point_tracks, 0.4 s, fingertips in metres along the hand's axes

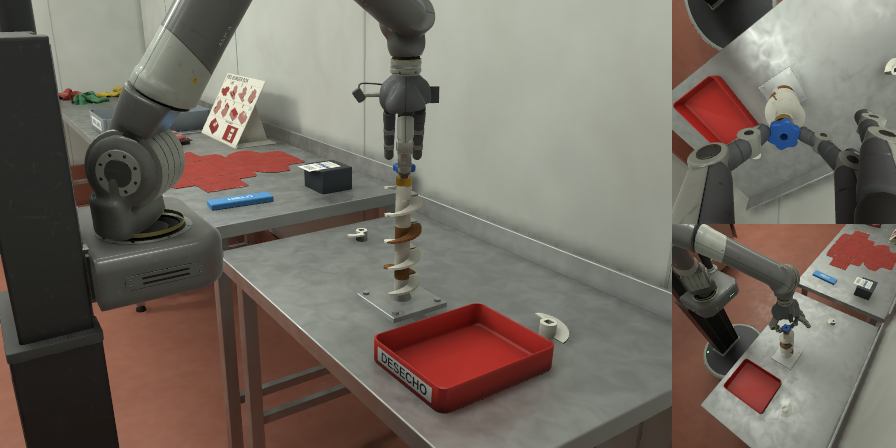R 137 -123 1249, 2 94 34, 8 -34 94, 35, tips 0 -30 175, 30 100 175, 0 28 177, -30 100 175. Camera 610, -1 -94 -33
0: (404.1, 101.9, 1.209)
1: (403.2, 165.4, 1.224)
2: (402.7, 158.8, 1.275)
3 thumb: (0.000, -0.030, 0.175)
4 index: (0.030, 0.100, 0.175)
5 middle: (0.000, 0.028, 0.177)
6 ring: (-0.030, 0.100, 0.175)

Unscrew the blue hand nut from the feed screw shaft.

0: (404.5, 101.4, 1.208)
1: (410.9, 163.2, 1.234)
2: (395.6, 160.0, 1.261)
3 thumb: (0.000, -0.003, 0.165)
5 middle: (0.000, -0.014, 0.158)
